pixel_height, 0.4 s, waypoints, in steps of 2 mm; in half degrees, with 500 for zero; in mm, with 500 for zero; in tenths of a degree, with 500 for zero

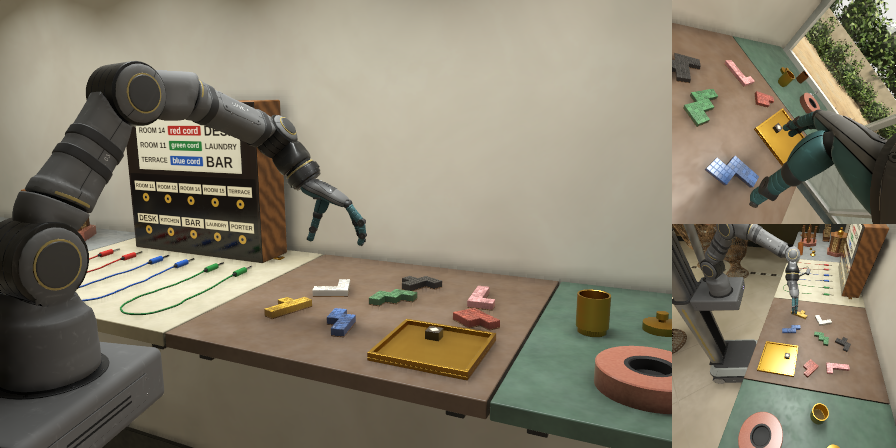R -8 270 1124, 0 100 0, 95 0 -32, 81, tips 13 -10 103, 20 89 104, 6 90 105. Base. Camera 1302, -1 21 98, 100 3 0

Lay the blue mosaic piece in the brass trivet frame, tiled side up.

R335250503500500500487t500511501i500492501m500488500
